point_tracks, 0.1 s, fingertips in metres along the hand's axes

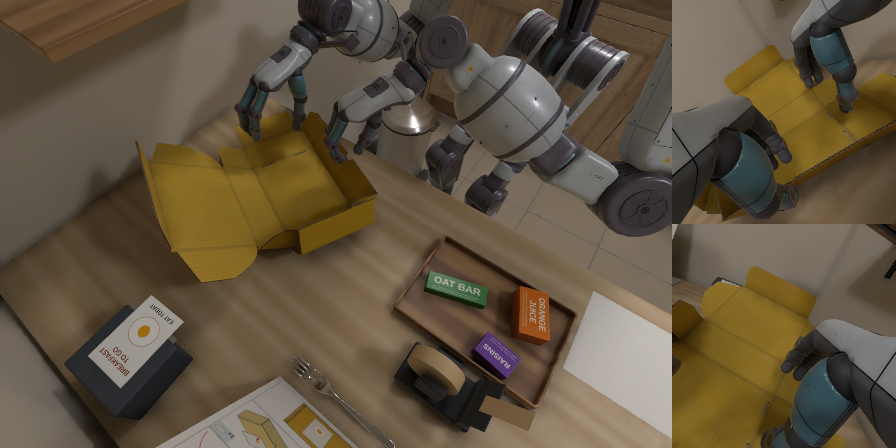R -129 -211 751, -13 77 63, -80 30 -52, 80, tips 21 8 153, 30 109 155, 6 108 155. L 26 -158 725, -20 63 76, 87 -24 43, 30, tips 21 -33 153, 30 -83 155, 6 -84 154. Base. Camera 1381, 0 -55 -84
0: (276.6, 68.2, 0.676)
1: (295.3, 122.8, 0.778)
2: (254.2, 129.7, 0.725)
3 thumb: (0.021, 0.008, 0.153)
4 index: (0.030, 0.109, 0.155)
5 middle: (0.006, 0.108, 0.155)
10: (362.2, 95.8, 0.634)
11: (357.6, 145.8, 0.736)
12: (337.2, 149.2, 0.714)
13 thumb: (0.021, -0.033, 0.153)
14 index: (0.030, -0.083, 0.155)
15 middle: (0.006, -0.084, 0.154)
base: (0.000, 0.000, 0.000)

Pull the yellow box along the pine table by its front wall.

0: (276.7, 68.5, 0.676)
1: (295.4, 123.0, 0.778)
2: (254.4, 129.9, 0.726)
4 index: (0.030, 0.109, 0.154)
5 middle: (0.006, 0.108, 0.154)
10: (359.5, 105.1, 0.648)
11: (353.5, 153.2, 0.747)
12: (337.1, 156.1, 0.730)
13 thumb: (0.021, -0.037, 0.153)
14 index: (0.030, -0.076, 0.155)
15 middle: (0.006, -0.079, 0.154)
